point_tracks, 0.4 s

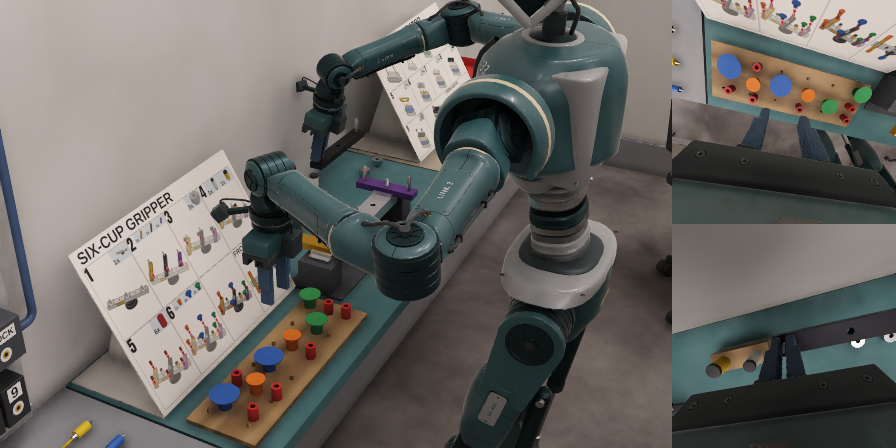R -41 -155 2096, -18 79 58, 49 -44 75, 7. L -98 105 1518, 1 86 50, 45 -45 77, 40. Base. Camera 1027, 0 -86 -50
0: (326.0, 107.0, 2.026)
1: (313.5, 155.8, 2.085)
2: (319.7, 151.1, 2.106)
10: (271.2, 223.9, 1.457)
11: (283.4, 278.8, 1.541)
12: (265.1, 297.6, 1.495)
base: (0.000, 0.000, 0.000)

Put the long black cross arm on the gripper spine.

0: (320.4, 97.4, 1.918)
1: (311.9, 145.4, 1.993)
2: (320.5, 143.5, 2.001)
10: (271.1, 224.1, 1.457)
11: (283.3, 278.9, 1.540)
12: (265.0, 297.8, 1.494)
